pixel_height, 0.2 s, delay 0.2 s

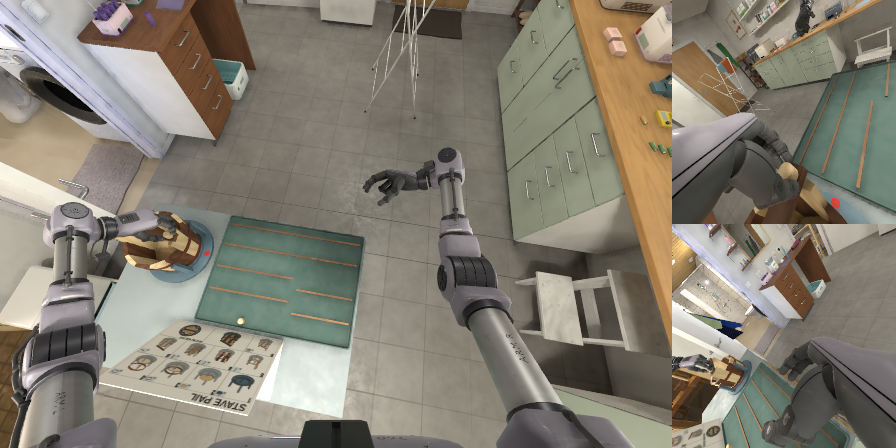R 120 670 360, -78 31 -55, -43 37 82, 64, tips 14 7 124, 24 86 125, 5 86 126, -11 40 66, -27 38 59. L -551 739 252, 7 100 -1, -74 5 -67, 23, tips 15 -27 125, 22 -65 126, 5 -65 126, -12 -43 56, -28 -40 51. Base. Head 0 69. Camera 999, 0 93 36, 100 0 0

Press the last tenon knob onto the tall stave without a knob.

R373193329500500500501t500500500i500500500m500500500r500500500l500500500 L161231282500500500514t500506500i501493500m500492500r500502509l501502508
